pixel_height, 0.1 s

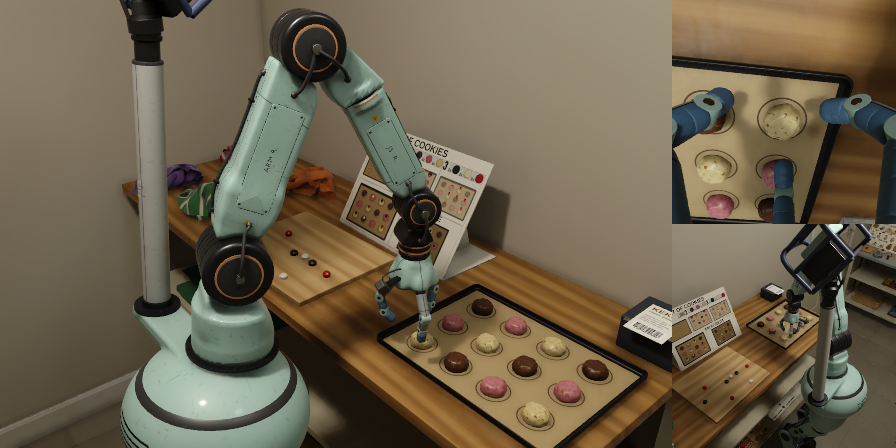R 133 720 1021, 0 100 -1, -24 0 97, 72, tips 0 -52 147, 34 20 142, -36 21 144. Base. Camera 797, -1 44 90, 100 2 0

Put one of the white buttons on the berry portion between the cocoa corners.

R390309077501500501481t500510497i491494491m510494489 B500500500
